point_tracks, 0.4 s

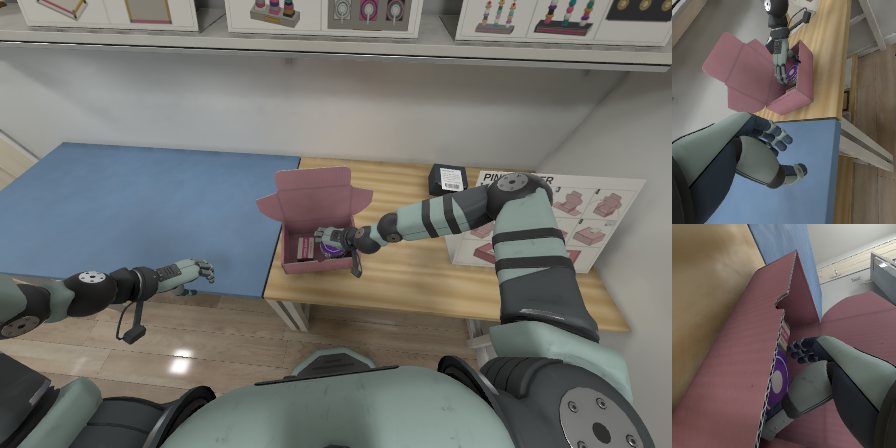R -9 65 730, 4 24 97, -95 -29 12, 81, tips 13 -16 100, 18 96 101, 3 95 102, -11 95 99. L -327 149 545, -1 50 86, -70 62 -37, 30, tips 13 -18 104, 18 -60 105, 4 -60 106, -11 -61 102. Base. Head -6 55. Camera 674, 0 -57 -82
0: (329.9, 236.1, 0.614)
1: (347.0, 247.6, 0.725)
2: (317.8, 238.3, 0.736)
3: (0.013, -0.016, 0.100)
4: (0.018, 0.096, 0.101)
5: (0.003, 0.095, 0.102)
6: (-0.011, 0.095, 0.099)
10: (169.4, 267.9, 0.441)
11: (190.9, 291.7, 0.535)
12: (209.7, 277.0, 0.554)
13: (0.013, -0.018, 0.104)
14: (0.018, -0.060, 0.105)
15: (0.004, -0.060, 0.106)
16: (-0.011, -0.061, 0.102)
base: (0.000, 0.000, 0.000)
head: (-0.103, 0.961)

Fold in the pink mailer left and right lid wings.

0: (328.3, 232.5, 0.598)
1: (347.4, 245.3, 0.706)
2: (317.3, 236.7, 0.721)
3: (0.012, -0.017, 0.101)
4: (0.018, 0.095, 0.101)
6: (-0.011, 0.096, 0.099)
10: (169.5, 267.9, 0.441)
11: (190.8, 291.8, 0.535)
12: (209.8, 276.9, 0.554)
14: (0.018, -0.060, 0.106)
15: (0.004, -0.060, 0.105)
